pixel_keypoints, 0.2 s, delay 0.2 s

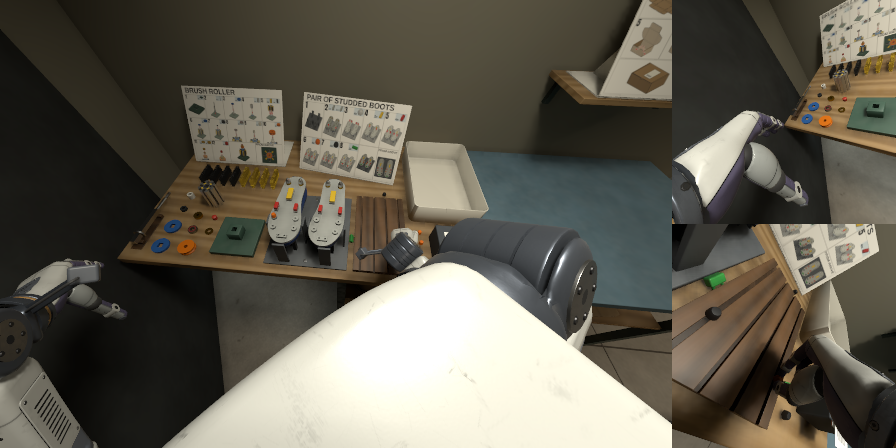R 213 93 725, 34 57 75, 9 -81 58, 0, tips 15 35 124, 16 56 126, 6 44 67, -10 40 59, -21 40 54. L -437 125 425, -5 41 91, 69 67 -27, 96, tips 15 12 123, 21 -106 124, 4 -106 125, -13 -107 122, -28 -104 102. Base. Head -40 54. Camera 672, 0 -58 -81

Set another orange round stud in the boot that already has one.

R550495452556530462556526454t501511497i502488496m500500497r500501498l500501498 L196579500 B500500500
